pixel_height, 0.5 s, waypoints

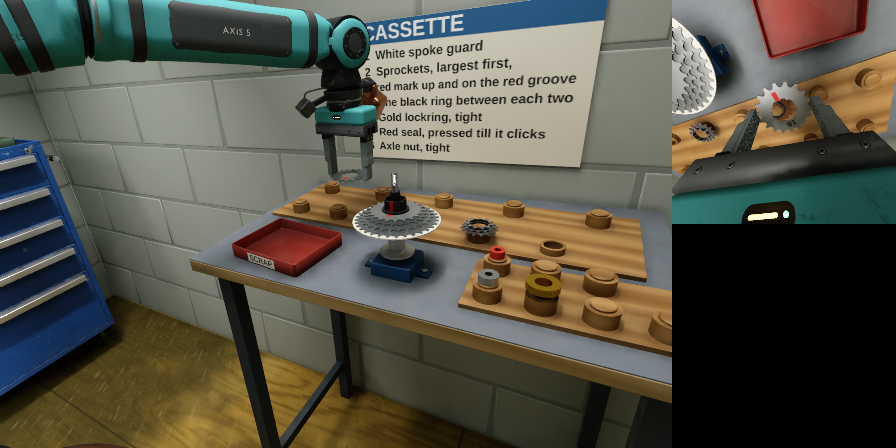R 5 217 728, 0 100 1, -78 -1 62, 73. Base. Camera 351, -4 41 91, 100 10 0

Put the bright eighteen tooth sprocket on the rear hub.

R381142211499508500492 B500500500
